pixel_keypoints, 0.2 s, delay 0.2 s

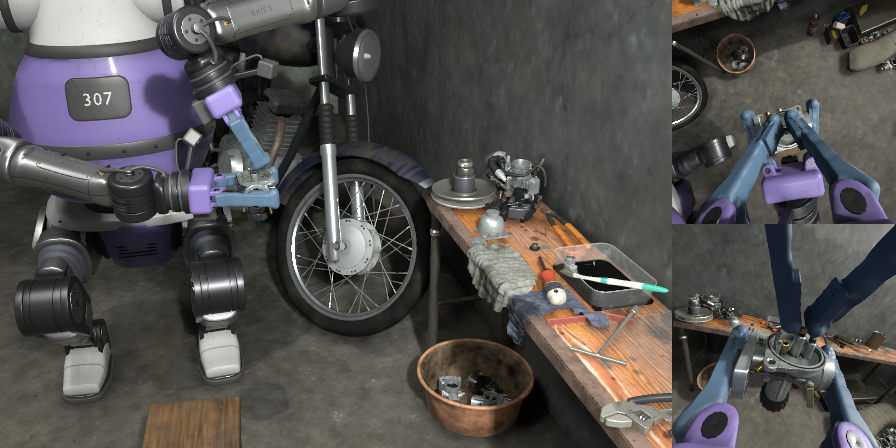R -104 -58 1103, 100 -6 7, 9 41 -91, 84. L -118 -100 1077, 46 82 36, 15 33 -93, 3. Camera 615, -3 -91 -42

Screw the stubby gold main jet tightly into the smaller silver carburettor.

R356448499433427496433459504 L381298501423405496422397505
